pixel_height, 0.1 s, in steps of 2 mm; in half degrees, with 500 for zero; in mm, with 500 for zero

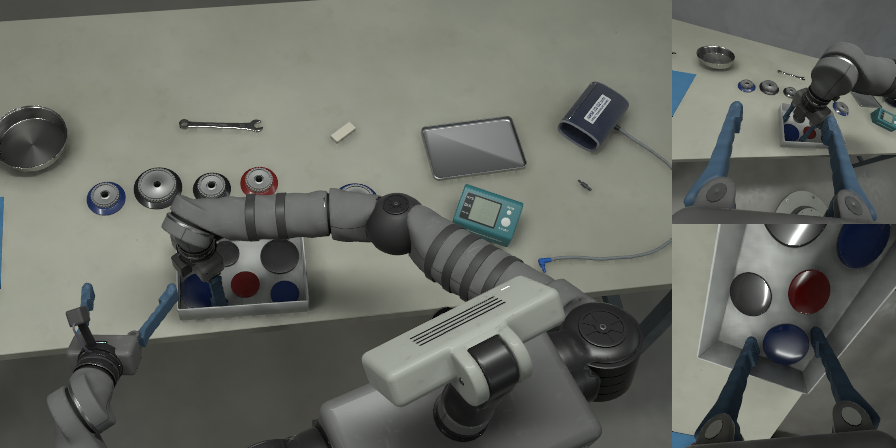R -163 1574 715, 0 100 0, 65 0 -76, 82. L -258 1367 601, 11 43 90, 99 -15 -5, 124. Camera 2394, 5 88 48, 100 -5 0

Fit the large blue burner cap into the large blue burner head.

R203284410500500500486
